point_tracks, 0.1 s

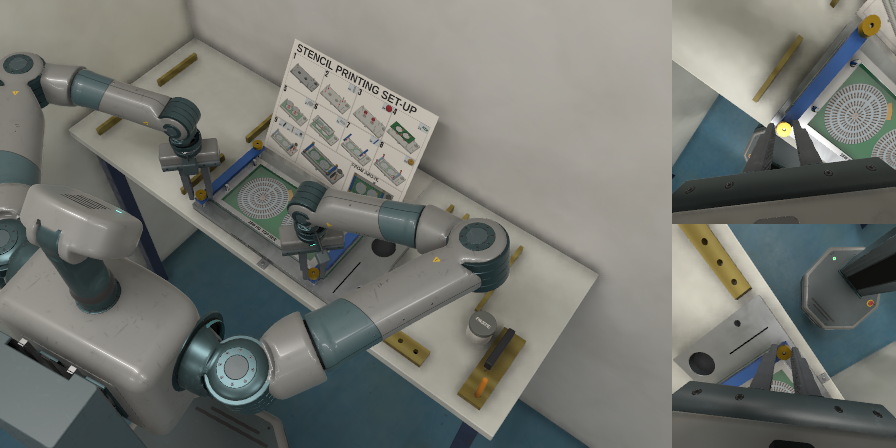R -50 107 1467, 0 56 83, -99 12 -9, 26. L -328 -76 1591, 0 56 83, 99 -11 8, 32. Base. Camera 1339, 0 -56 -83
0: (311.1, 242.0, 1.367)
1: (322.7, 269.6, 1.469)
2: (302.3, 272.2, 1.465)
10: (190.6, 159.8, 1.491)
11: (210.4, 190.3, 1.593)
12: (188.6, 192.7, 1.588)
base: (0.000, 0.000, 0.000)

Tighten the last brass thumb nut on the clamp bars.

0: (311.2, 241.9, 1.367)
1: (326.2, 269.3, 1.469)
2: (299.0, 272.4, 1.464)
10: (190.4, 159.7, 1.491)
11: (212.1, 190.1, 1.593)
12: (186.6, 192.8, 1.588)
